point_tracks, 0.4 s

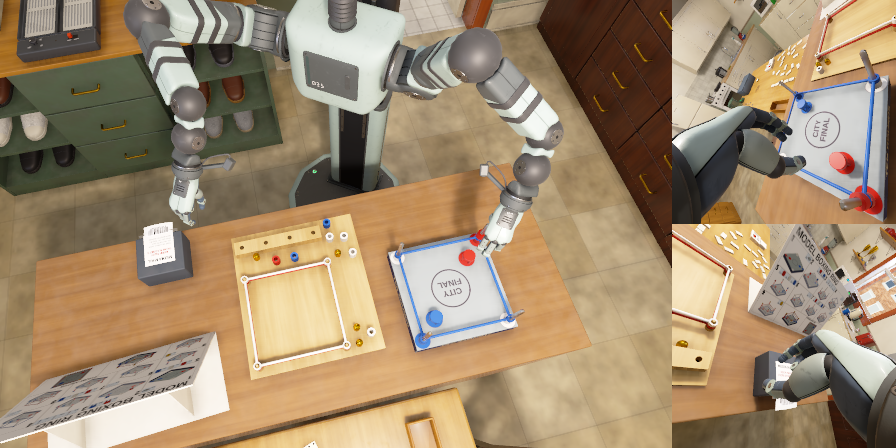R -331 -24 1046, 1 41 91, -38 85 -37, 18, tips 13 18 104, 13 61 105, 5 36 62, -8 34 56. L 345 39 1014, 0 43 90, 41 -82 39, 32, tips 13 -17 104, 20 -62 105, 6 -62 105, -8 -34 55. Base. Camera 1137, -1 -40 -92
0: (178.9, 188.7, 0.936)
1: (199.9, 206.1, 1.053)
2: (191.9, 219.6, 1.039)
3: (0.013, 0.018, 0.104)
4: (0.013, 0.061, 0.105)
5: (0.005, 0.036, 0.062)
6: (-0.008, 0.034, 0.056)
10: (502.6, 216.8, 0.906)
11: (487.6, 230.4, 1.024)
12: (481.3, 249.4, 1.004)
13: (0.013, -0.017, 0.104)
14: (0.020, -0.062, 0.105)
15: (0.006, -0.062, 0.105)
16: (-0.008, -0.034, 0.055)
base: (0.000, 0.000, 0.000)

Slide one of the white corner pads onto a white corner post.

0: (178.8, 188.8, 0.936)
1: (199.9, 206.1, 1.053)
2: (191.9, 219.7, 1.039)
6: (-0.008, 0.034, 0.055)
10: (475.1, 256.6, 0.896)
11: (463.3, 265.4, 1.015)
12: (456.1, 285.2, 0.994)
